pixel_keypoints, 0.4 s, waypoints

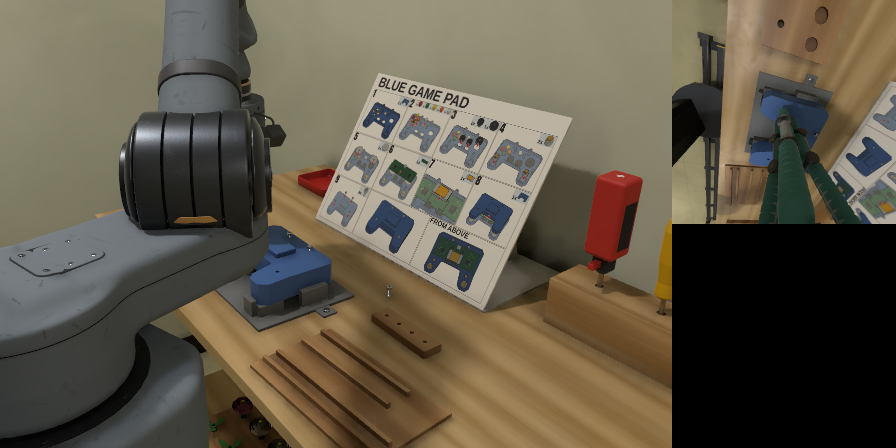R -155 0 984, -1 91 41, -7 -41 91, 8. Base. Camera 486, 0 -91 -41

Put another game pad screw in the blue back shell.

R396392503401506505401496500 B500500500
